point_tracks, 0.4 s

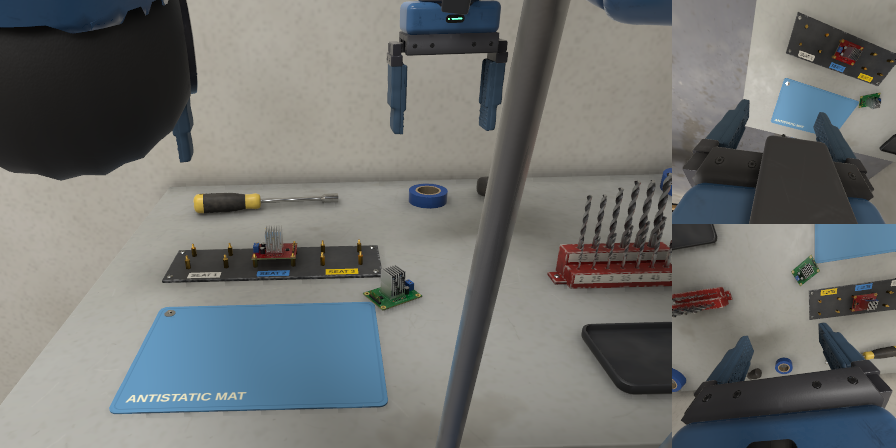R 120 -118 593, 2 91 42, -100 5 -5, 92. L -200 -72 508, 2 91 42, 99 -8 11, 94. Camera 1150, -2 -91 -42
0: (448.4, 3.2, 0.543)
1: (490.3, 116.4, 0.596)
2: (392.0, 120.3, 0.591)
10: (102.7, 15.8, 0.458)
11: (188.8, 145.4, 0.515)
12: (66.8, 152.7, 0.502)

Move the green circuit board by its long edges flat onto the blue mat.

0: (419.9, 44.6, 0.519)
1: (446.9, 164.1, 0.558)
2: (384.4, 157.4, 0.583)
10: (102.5, 15.7, 0.458)
11: (188.7, 145.3, 0.514)
12: (66.7, 152.6, 0.502)
